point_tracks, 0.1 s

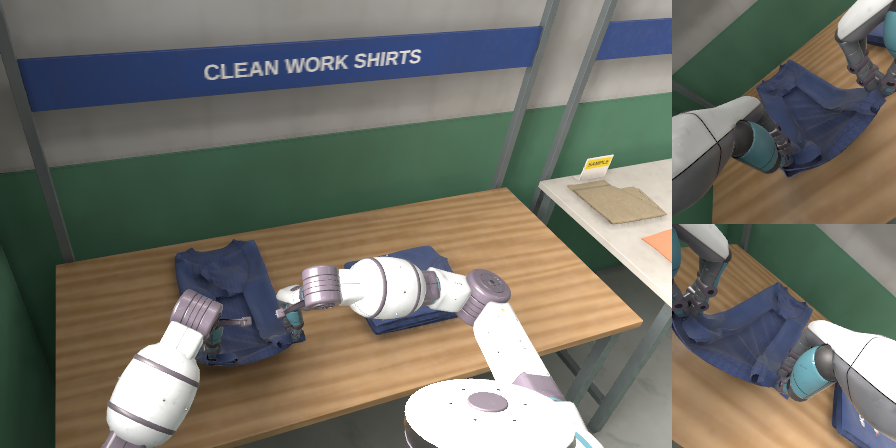R -110 268 1415, -3 83 56, -46 -50 73, 0, tips 20 45 153, 26 65 155, 6 66 155. L -298 300 1349, -5 83 56, 24 55 -80, 0, tips 21 -48 154, 32 -62 155, 7 -62 153. Base. Camera 1262, 8 -78 -62
0: (290.8, 293.0, 1.349)
1: (293.2, 331.8, 1.408)
2: (289.9, 326.6, 1.423)
3: (0.020, 0.045, 0.153)
4: (0.026, 0.065, 0.155)
5: (0.006, 0.066, 0.155)
10: (207.2, 310.8, 1.282)
11: (211.2, 350.8, 1.341)
12: (210.6, 344.7, 1.357)
13: (0.021, -0.048, 0.154)
14: (0.032, -0.062, 0.155)
15: (0.007, -0.062, 0.153)
base: (0.000, 0.000, 0.000)

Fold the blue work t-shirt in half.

0: (287.7, 274.3, 1.350)
1: (290.4, 314.3, 1.407)
2: (287.2, 309.5, 1.422)
3: (0.025, 0.077, 0.140)
4: (0.029, 0.044, 0.145)
5: (0.007, 0.055, 0.149)
10: (203.8, 290.7, 1.285)
11: (207.9, 332.4, 1.341)
12: (207.5, 326.7, 1.358)
13: (0.025, -0.081, 0.140)
14: (0.029, -0.042, 0.145)
15: (0.007, -0.055, 0.150)
